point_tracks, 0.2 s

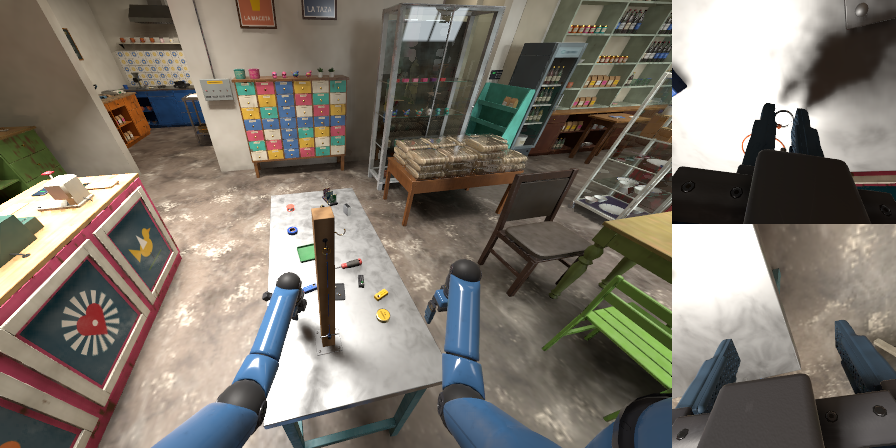R 360 313 783, 0 80 60, 100 -6 8, 94. L -153 342 884, -3 69 72, -24 69 -68, 19. Base. Camera 844, 0 -80 -60
0: (452.8, 294.1, 0.710)
1: (425.6, 317.4, 0.778)
2: (458.0, 314.4, 0.787)
10: (291.5, 298.4, 0.798)
11: (292.9, 317.8, 0.871)
12: (296.5, 308.1, 0.898)
base: (0.000, 0.000, 0.000)

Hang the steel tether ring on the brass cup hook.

0: (453.0, 294.3, 0.709)
1: (425.7, 317.6, 0.777)
2: (458.2, 314.5, 0.786)
10: (288.0, 298.6, 0.758)
11: (289.1, 311.7, 0.850)
12: (291.4, 302.5, 0.868)
